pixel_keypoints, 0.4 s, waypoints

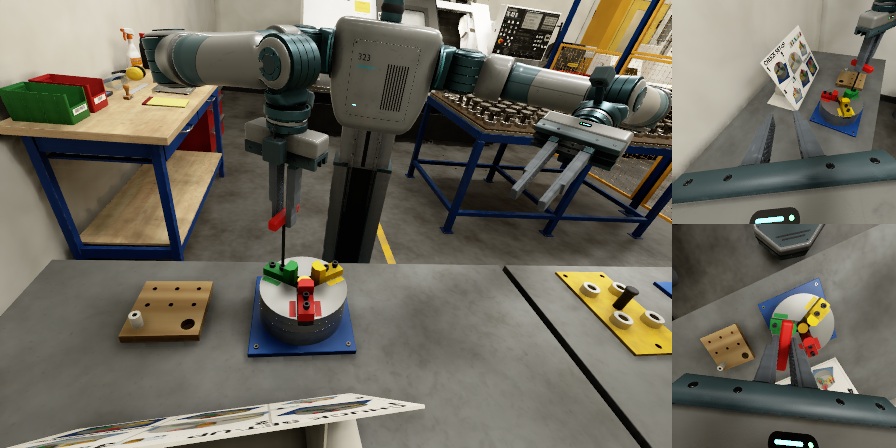R -96 -13 594, -11 82 56, 90 32 -28, 17. L 316 -46 521, -69 70 -20, -65 -48 58, 32. Base. Camera 567, 12 -82 -56

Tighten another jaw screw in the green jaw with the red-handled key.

R449397500442489484452487517 L732385500 B500500500
